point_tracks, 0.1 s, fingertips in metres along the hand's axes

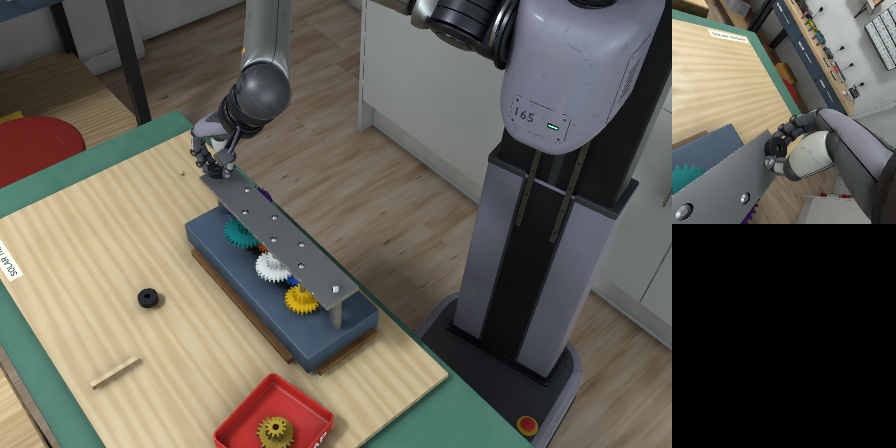R -179 -85 1057, 0 67 74, -81 -43 39, 22, tips 12 22 104, 21 56 105, 5 57 105, -9 36 47. Base. Camera 1730, 1 -68 -74
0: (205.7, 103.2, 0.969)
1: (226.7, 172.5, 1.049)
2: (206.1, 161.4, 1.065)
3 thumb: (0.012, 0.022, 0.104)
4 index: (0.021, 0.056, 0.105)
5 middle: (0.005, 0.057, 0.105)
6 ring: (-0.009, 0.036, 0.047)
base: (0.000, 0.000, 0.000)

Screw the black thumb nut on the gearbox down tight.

0: (206.5, 103.3, 0.969)
1: (219.9, 172.3, 1.049)
2: (213.3, 161.7, 1.065)
3 thumb: (0.016, 0.045, 0.096)
4 index: (0.018, 0.042, 0.101)
5 middle: (0.004, 0.044, 0.099)
